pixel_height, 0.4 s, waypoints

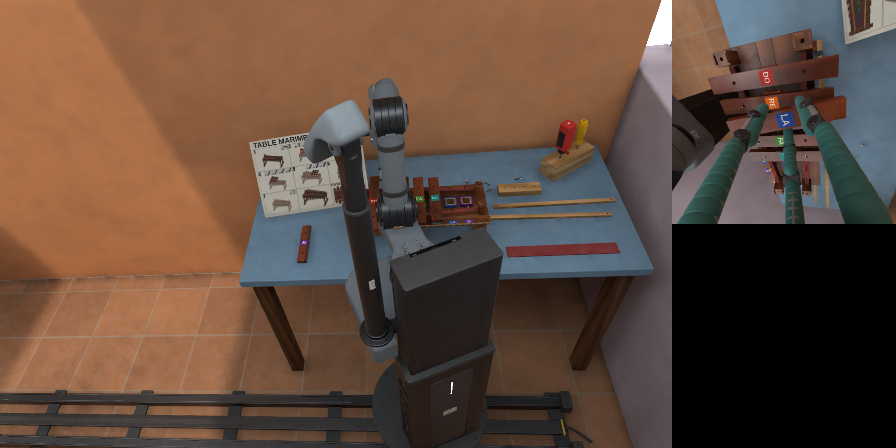R 16 1070 1167, -3 99 -15, -48 12 87, 48. Base. Camera 1329, -11 73 68, 99 15 0

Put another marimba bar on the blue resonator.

R435182252513503499491
